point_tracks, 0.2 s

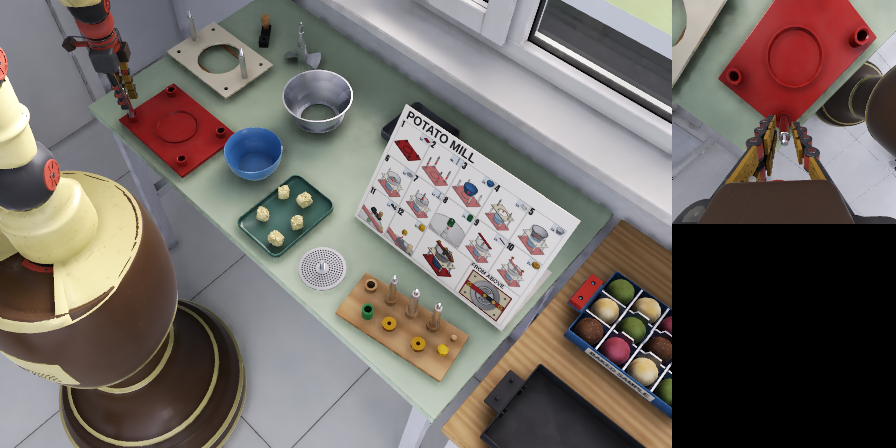R -519 -312 1561, 0 54 84, 0 84 -54, 25. Base. Camera 1254, 0 -53 -85
0: (109.7, 59.4, 1.460)
1: (125.9, 89.6, 1.573)
2: (122.7, 102.9, 1.549)
base: (0.000, 0.000, 0.000)

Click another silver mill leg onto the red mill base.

0: (105.3, 47.9, 1.431)
1: (122.6, 77.8, 1.547)
2: (118.4, 94.8, 1.517)
